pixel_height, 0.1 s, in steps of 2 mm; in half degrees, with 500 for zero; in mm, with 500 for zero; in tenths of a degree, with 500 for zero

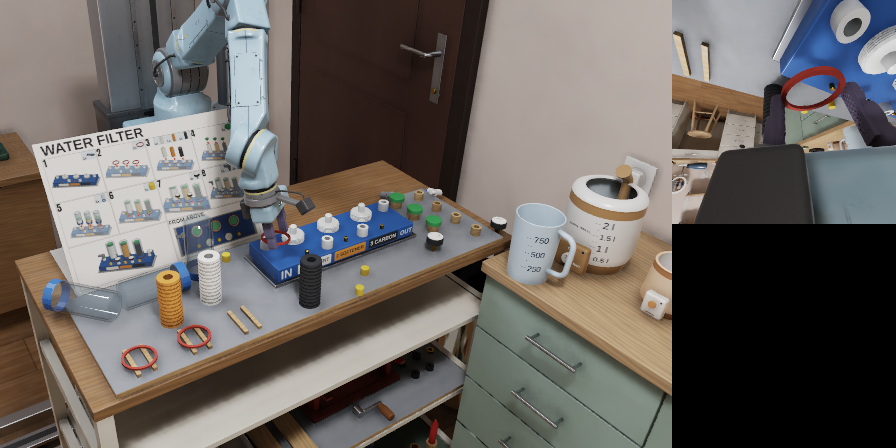R -87 671 1058, 21 98 -6, 24 0 97, 57. Base. Camera 1584, 3 51 86, 100 -5 0

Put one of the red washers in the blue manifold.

R283223460501494500491
